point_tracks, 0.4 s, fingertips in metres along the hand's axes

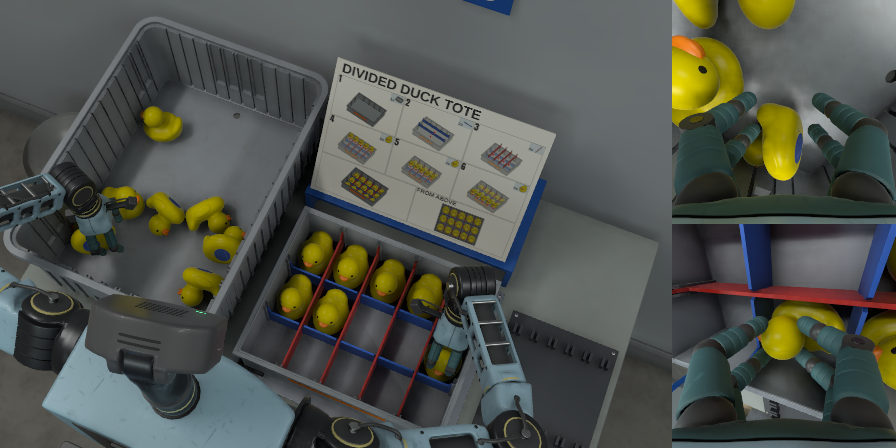R 206 256 1673, -13 69 72, 37 -63 68, 26, tips 19 -22 130, 19 20 131, -19 19 130, -19 -21 131. L -467 21 1814, 9 42 90, 16 89 -43, 52, tips 18 34 131, 19 -34 131, -19 -34 131, -19 34 131. Base. Camera 1699, -1 -41 -91
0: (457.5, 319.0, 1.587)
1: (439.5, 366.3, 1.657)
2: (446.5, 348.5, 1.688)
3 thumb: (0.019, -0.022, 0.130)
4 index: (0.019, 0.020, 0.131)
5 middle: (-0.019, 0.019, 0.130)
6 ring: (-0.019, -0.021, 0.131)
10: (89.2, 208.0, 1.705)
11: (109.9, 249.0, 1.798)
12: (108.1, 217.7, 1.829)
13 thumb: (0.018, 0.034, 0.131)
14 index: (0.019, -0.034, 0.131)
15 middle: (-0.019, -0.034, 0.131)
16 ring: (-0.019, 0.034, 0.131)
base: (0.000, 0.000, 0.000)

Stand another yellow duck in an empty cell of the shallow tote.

0: (457.2, 319.4, 1.589)
1: (439.4, 366.4, 1.660)
2: (446.2, 349.2, 1.690)
3 thumb: (0.019, -0.023, 0.130)
4 index: (0.019, 0.022, 0.131)
5 middle: (-0.019, 0.020, 0.130)
6 ring: (-0.019, -0.022, 0.131)
10: (89.2, 207.9, 1.706)
11: (109.6, 243.5, 1.805)
12: (108.4, 222.8, 1.825)
13 thumb: (0.018, 0.022, 0.131)
14 index: (0.019, -0.022, 0.131)
15 middle: (-0.019, -0.022, 0.131)
16 ring: (-0.019, 0.022, 0.131)
